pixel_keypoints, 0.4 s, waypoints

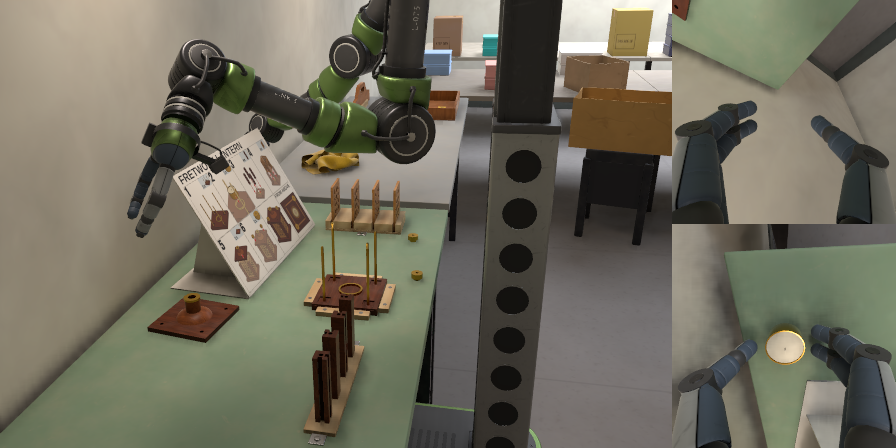R -254 -61 1855, 3 92 38, 98 4 -17, 59, tips 0 -39 145, 12 37 147, -12 37 147. L -280 -8 927, -42 90 12, 31 27 -91, 60, tips 0 39 146, 12 -37 146, -12 -37 146. Base. Camera 1441, -3 -93 -38

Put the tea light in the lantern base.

R408408500400466500424468500t500504501i500496500m500496500 L339377500308502498306479502t500500499i500500500m500500500 B500500500
